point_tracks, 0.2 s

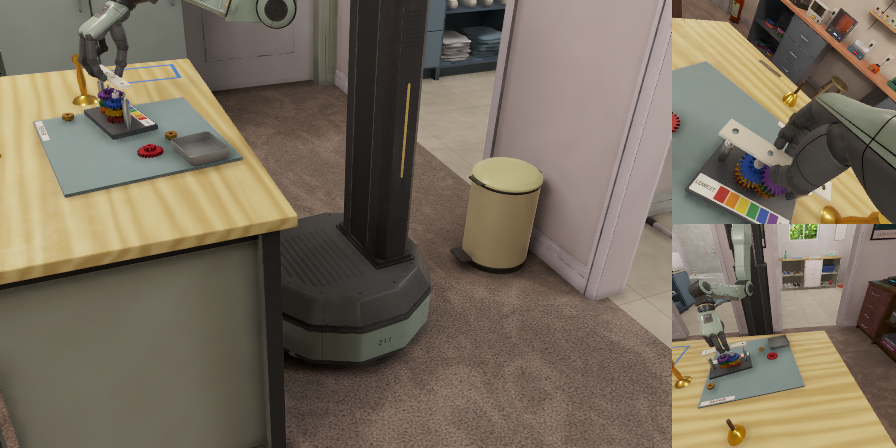R -559 -375 1610, 2 88 47, -79 30 -53, 22, tips 20 36 149, 30 77 150, 8 77 150, -14 51 69. Base. Camera 1418, 2 -85 -52
0: (99.2, 21.2, 1.553)
1: (116.9, 69.6, 1.621)
2: (100.2, 72.7, 1.599)
3: (0.020, 0.036, 0.149)
4: (0.030, 0.077, 0.150)
5: (0.008, 0.077, 0.150)
6: (-0.014, 0.051, 0.069)
base: (0.000, 0.000, 0.000)

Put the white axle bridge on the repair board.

0: (97.7, 16.4, 1.525)
1: (112.7, 66.5, 1.588)
2: (101.2, 68.3, 1.575)
3: (0.022, 0.058, 0.142)
4: (0.030, 0.066, 0.146)
5: (0.007, 0.064, 0.145)
6: (-0.014, 0.051, 0.067)
base: (0.000, 0.000, 0.001)
